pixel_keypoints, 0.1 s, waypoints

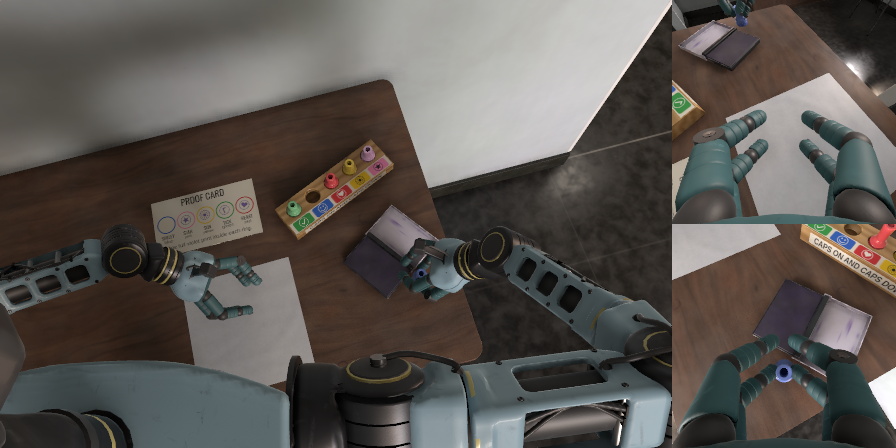R 138 84 974, -50 18 85, 22 -92 33, 9, tips 19 -12 131, 19 12 131, -19 14 129, -19 -14 129. L -161 125 966, 76 38 53, -23 92 -33, 35, tips 18 26 131, 19 -26 131, -19 -26 131, -19 26 131. Base. Camera 998, -7 -35 -93

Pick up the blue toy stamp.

R563548485521572487524553486t500500500i500500500m500483492r500517492 L399530532449585538456547536t500500500i500500500m500500500r500500500 B500501500
